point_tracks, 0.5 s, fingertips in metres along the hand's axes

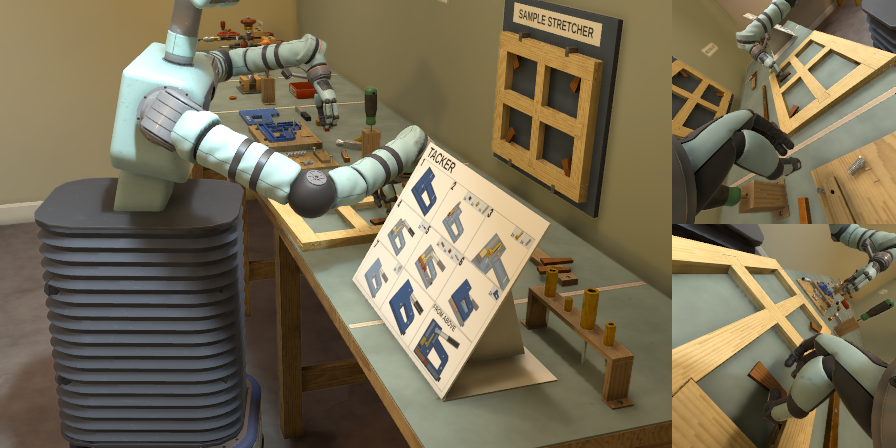R 109 -27 1852, 0 93 38, -41 -34 84, 21, tips 13 15 91, 14 61 91, 5 37 62. L -27 -266 2180, 0 93 37, -52 -31 79, 13, tips 13 -26 105, 18 -52 105, 4 -52 105. Base. Camera 693, 0 -93 -37
0: (384.5, 160.0, 1.807)
1: (387.5, 213.9, 1.835)
2: (379.0, 207.8, 1.870)
3 thumb: (0.013, 0.015, 0.091)
4 index: (0.014, 0.061, 0.091)
5 middle: (0.005, 0.037, 0.062)
10: (324.5, 77.6, 2.135)
11: (321.7, 121.3, 2.193)
12: (328.1, 124.0, 2.167)
13 thumb: (0.013, -0.026, 0.105)
14 index: (0.018, -0.052, 0.105)
15 middle: (0.004, -0.052, 0.105)
base: (0.000, 0.000, 0.000)

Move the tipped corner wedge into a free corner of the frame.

0: (384.1, 171.8, 1.817)
1: (386.9, 225.1, 1.846)
2: (378.9, 219.2, 1.879)
3 thumb: (0.014, 0.018, 0.090)
4 index: (0.014, 0.060, 0.091)
10: (324.5, 77.6, 2.135)
11: (321.8, 121.3, 2.192)
12: (328.1, 124.0, 2.166)
13 thumb: (0.012, -0.026, 0.104)
